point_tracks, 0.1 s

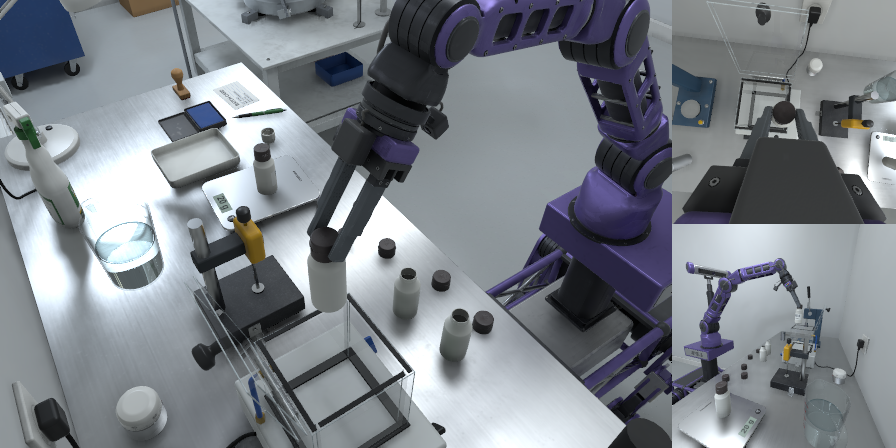R -8 16 608, -41 82 40, -55 -57 61, 33. Camera 804, -3 -71 -70
0: (375.2, 141.4, 0.560)
1: (341.2, 252.3, 0.592)
2: (314.8, 223.7, 0.625)

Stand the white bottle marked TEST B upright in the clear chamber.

0: (381.0, 192.7, 0.553)
1: (343.8, 300.3, 0.586)
2: (320.2, 272.1, 0.616)
